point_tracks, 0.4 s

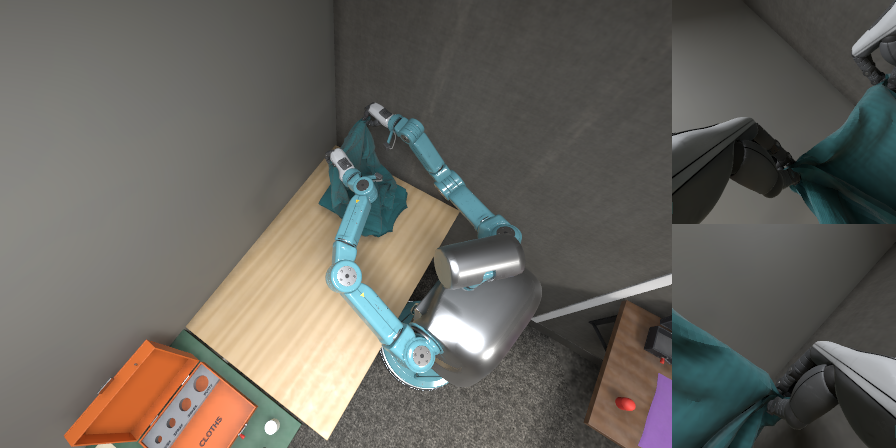R 114 -414 1297, -43 -10 90, -53 -78 -34, 0, tips 15 29 123, 21 43 123, 4 44 124. L -15 -230 1192, -37 -16 91, 46 83 33, 0, tips 16 -35 124, 22 -50 126, 4 -46 125. Base. Camera 1385, -2 -42 -91
0: (381.2, 110.6, 1.189)
1: (365.5, 119.2, 1.301)
2: (362.9, 114.6, 1.294)
3: (0.015, 0.029, 0.123)
4: (0.021, 0.043, 0.123)
5: (0.004, 0.044, 0.124)
10: (344.1, 158.1, 1.083)
11: (332.0, 161.2, 1.196)
12: (329.5, 156.3, 1.189)
13: (0.016, -0.035, 0.124)
14: (0.022, -0.050, 0.126)
15: (0.004, -0.046, 0.125)
base: (0.000, 0.000, 0.000)

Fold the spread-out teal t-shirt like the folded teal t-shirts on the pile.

0: (373.4, 113.9, 1.227)
1: (358.2, 121.5, 1.337)
2: (355.6, 117.0, 1.329)
3: (0.020, 0.069, 0.105)
4: (0.017, 0.021, 0.109)
5: (0.005, 0.033, 0.117)
10: (336.2, 160.5, 1.120)
11: (324.9, 162.7, 1.232)
12: (322.4, 157.9, 1.225)
13: (0.021, -0.075, 0.102)
14: (0.017, -0.020, 0.109)
15: (0.006, -0.033, 0.117)
